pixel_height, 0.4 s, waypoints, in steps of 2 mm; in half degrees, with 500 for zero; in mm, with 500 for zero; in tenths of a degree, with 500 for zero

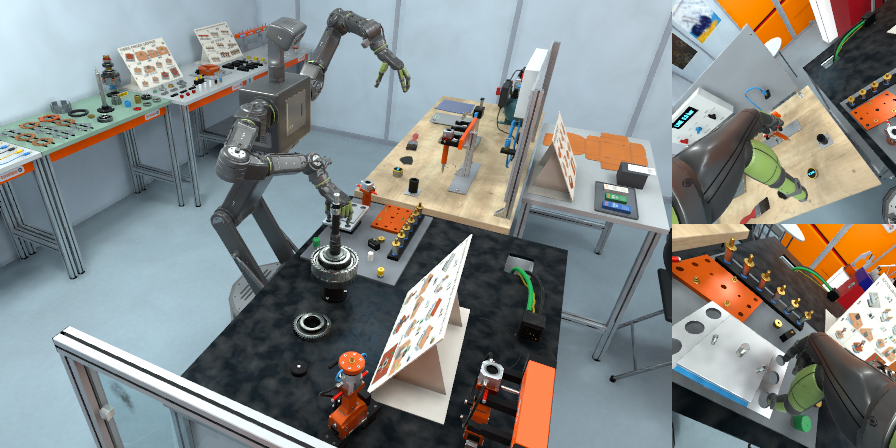R 35 898 1445, -1 100 -1, 91 0 -41, 37, tips 15 11 124, 15 83 125, 6 44 74, -10 40 66, -21 39 60. L 231 553 1874, 0 100 0, -92 0 40, 96, tips 15 12 123, 21 -106 124, 4 -106 125, -13 -107 122, -28 -104 102. Base. Camera 1834, 2 54 84, 100 -3 0

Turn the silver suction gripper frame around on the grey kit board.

R337223456500500500499t500500500i501500500m500500500r500500500l500500500 L390086641
